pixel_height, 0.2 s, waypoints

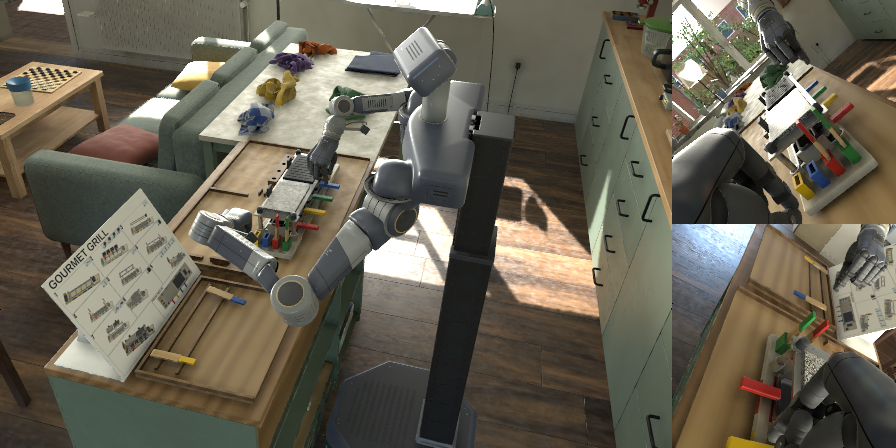R -7 993 1640, 0 100 0, -51 0 -86, 0, tips 21 44 80, 18 45 123, 6 43 75, -10 40 66, -23 39 59. L -219 1002 1344, 8 93 35, -31 36 -88, 0, tips 15 -40 124, 17 -51 125, 6 -44 72, -10 -41 64, -21 -39 58. Base. Camera 1154, 2 58 82, 100 -3 0

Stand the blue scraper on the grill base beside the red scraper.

R324180161t501500499i499503501m500500500r500500500l500501500 L244234166499500501500t500505500i499494500m500500500r500500500l500500500 B500500500
